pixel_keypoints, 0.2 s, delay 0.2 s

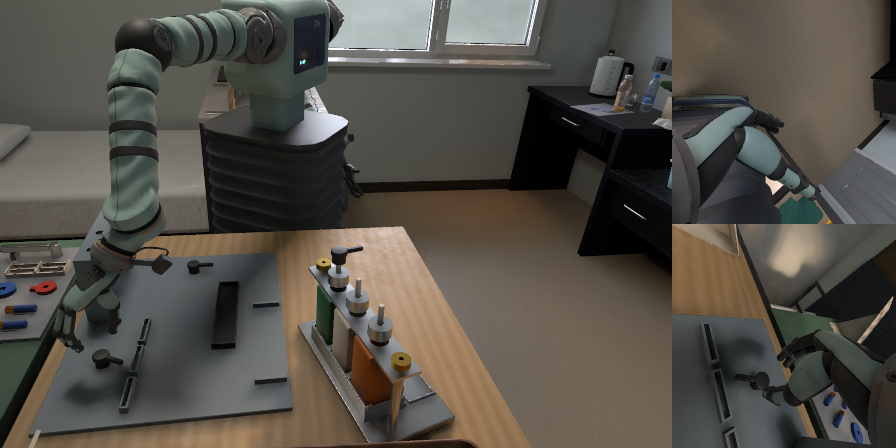R -371 172 746, -4 88 48, -74 29 -60, 39, tips 12 14 104, 20 65 105, 6 65 105. L 77 -140 1652, 53 50 -68, -13 -75 -65, 81, tips 13 10 103, 18 -89 104, 3 -90 105. Base. Camera 1469, 4 -88 -47

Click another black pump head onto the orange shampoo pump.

R246580511279665507244687511t500500500i500500500m500500500
